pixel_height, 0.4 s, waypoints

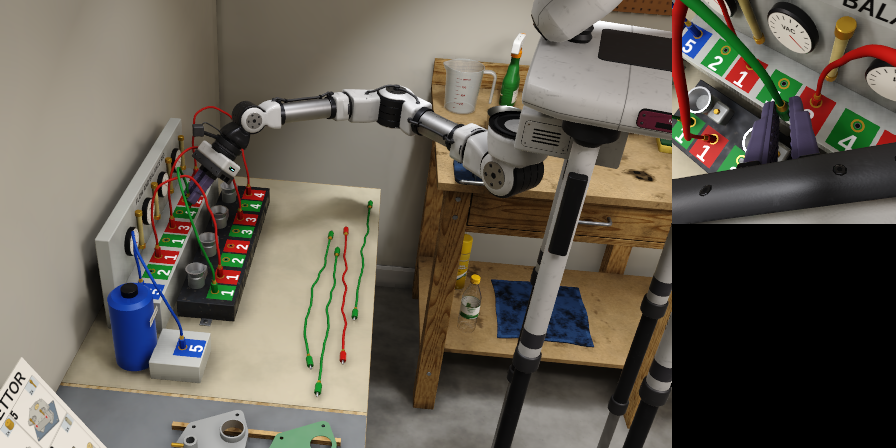R -283 909 1471, -56 71 -42, -62 -2 78, 12. Base. Camera 1087, 3 55 84, 100 -5 0

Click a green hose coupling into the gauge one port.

R170220133490496508488 B500500500
